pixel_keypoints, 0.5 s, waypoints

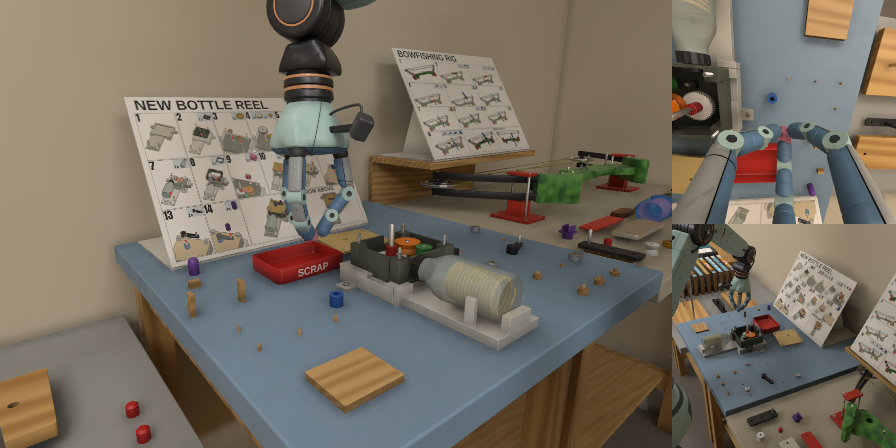R -30 3 531, 1 99 13, -98 4 -20, 11, tips 0 -13 146, 12 6 146, -12 7 146. Base. Camera 243, -1 -97 -26

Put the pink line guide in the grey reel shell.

R501354583508490552497489586t500503498i493497497m508497497 B500500500
